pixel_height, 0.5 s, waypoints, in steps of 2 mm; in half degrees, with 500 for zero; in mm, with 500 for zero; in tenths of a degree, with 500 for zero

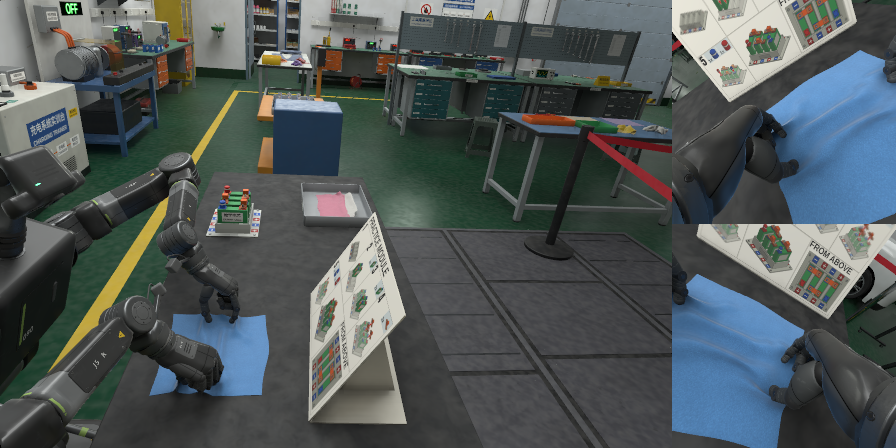R -227 698 661, -2 98 17, 100 1 4, 26, tips 15 16 124, 16 72 124, 6 43 74, -10 41 65, -21 39 59. L -234 698 861, 0 98 -17, -100 -1 -5, 25, tips 16 -19 124, 16 -74 125, 6 -43 74, -9 -40 65, -22 -40 59. Base. Camera 1513, 3 44 90, 100 -8 0

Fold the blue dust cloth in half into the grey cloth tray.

R200381405500500501474t503543486i505464487m500500495r500500496l501501496 L220318405500500501475t503458486i505539486m500500495r500500496l501500497 B500500500
